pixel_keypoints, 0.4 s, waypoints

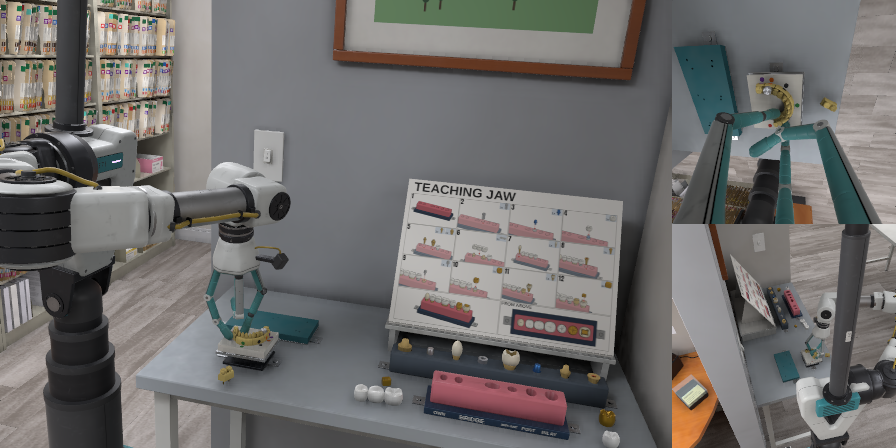R -184 205 1111, -6 91 42, -70 26 -66, 31, tips 0 -13 200, -35 -20 145, -10 8 200. Camera 579, 6 -96 -28

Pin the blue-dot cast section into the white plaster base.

R400579500414654502387671498t500493499i500500500m495501499
